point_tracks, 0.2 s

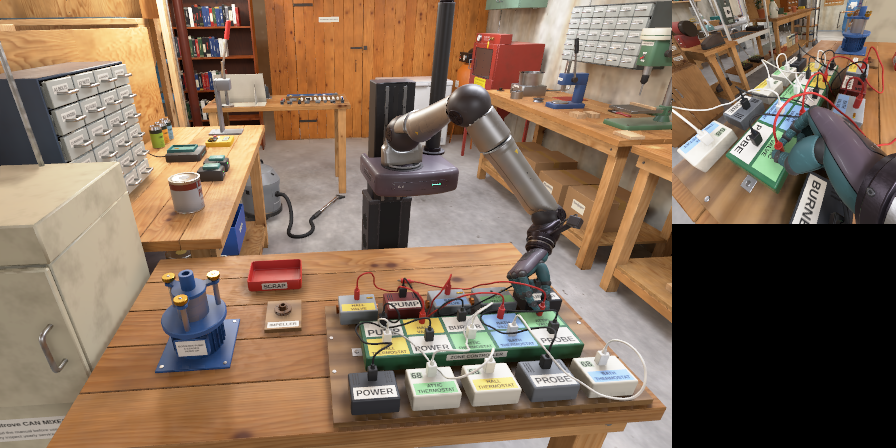R 470 189 918, 18 96 -23, -96 12 -25, 1, tips 18 35 124, 16 57 125, 7 45 63, -10 43 56, -22 41 51. Base. Camera 670, -1 -89 -45
0: (523.5, 254.4, 0.946)
1: (542.2, 304.2, 0.921)
2: (534.6, 305.8, 0.915)
3: (0.018, 0.035, 0.124)
4: (0.016, 0.057, 0.125)
5: (0.007, 0.045, 0.063)
6: (-0.010, 0.043, 0.056)
7: (-0.022, 0.041, 0.051)
base: (0.000, 0.000, 0.000)

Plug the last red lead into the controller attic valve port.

0: (524.4, 256.7, 0.951)
1: (541.3, 306.7, 0.926)
2: (533.8, 308.0, 0.922)
3: (0.019, 0.064, 0.111)
4: (0.022, 0.029, 0.111)
5: (0.007, 0.045, 0.062)
6: (-0.010, 0.042, 0.056)
7: (-0.021, 0.041, 0.051)
